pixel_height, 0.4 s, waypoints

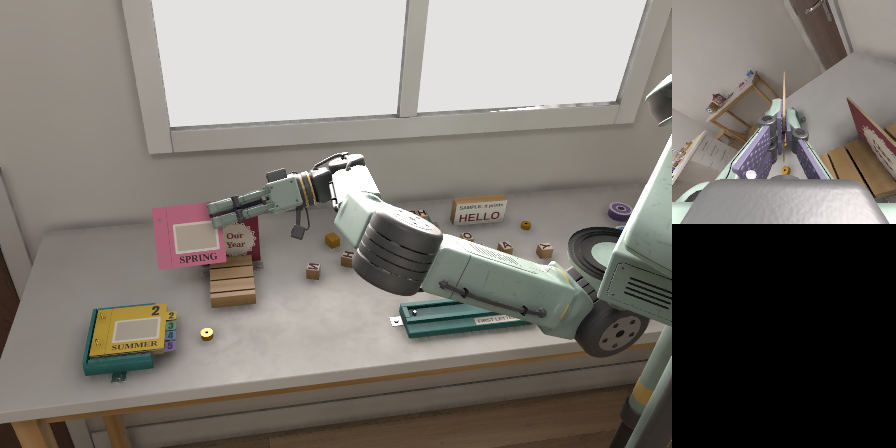R -195 636 910, -95 19 -24, -8 61 79, 1. Base. Camera 815, 1 58 81, 100 -2 0

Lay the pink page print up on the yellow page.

R179241164451505485499 B500500500
